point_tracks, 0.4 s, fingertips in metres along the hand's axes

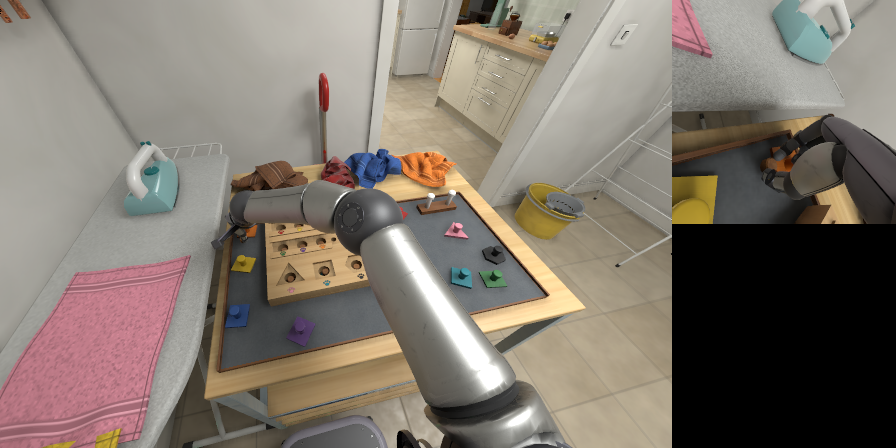R -263 35 682, -2 67 75, -67 -56 48, 6, tips 13 25 104, 13 52 105, 5 37 62, -8 34 55. Base. Head -12 47. Camera 1401, 0 -68 -73
0: (227.5, 204.3, 0.593)
1: (243.1, 238.2, 0.676)
2: (238.5, 232.8, 0.689)
3 thumb: (0.013, 0.025, 0.104)
4 index: (0.013, 0.052, 0.105)
5 middle: (0.005, 0.037, 0.062)
6 ring: (-0.008, 0.034, 0.055)
base: (0.000, 0.000, 0.000)
head: (-0.216, 0.816)

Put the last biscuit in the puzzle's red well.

0: (227.2, 204.8, 0.591)
1: (242.3, 238.1, 0.676)
2: (238.8, 233.8, 0.685)
3 thumb: (0.013, 0.029, 0.103)
4 index: (0.013, 0.046, 0.104)
5 middle: (0.005, 0.037, 0.060)
6 ring: (-0.008, 0.034, 0.053)
